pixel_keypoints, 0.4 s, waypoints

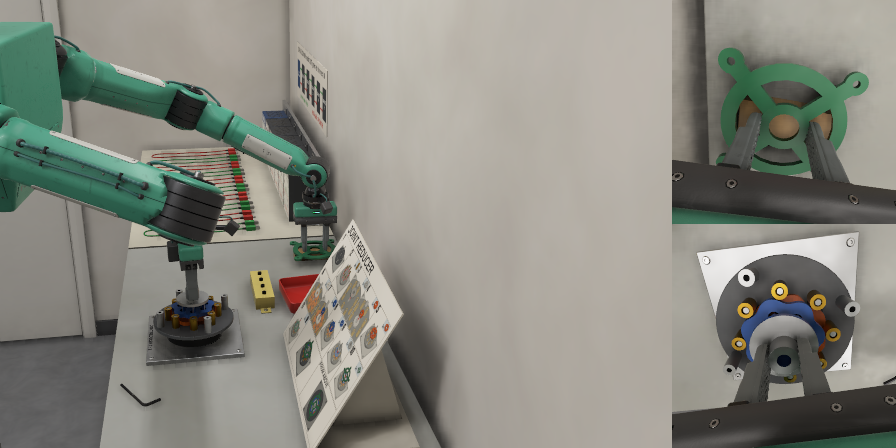R -305 142 1621, -1 93 36, 26 35 -90, 26. L -57 60 2054, -2 93 37, -99 5 -17, 44. Base. Camera 843, 1 -93 -37

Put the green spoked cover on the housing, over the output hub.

R353524500356599493357605507 L478469500468533501488531500 B500500500
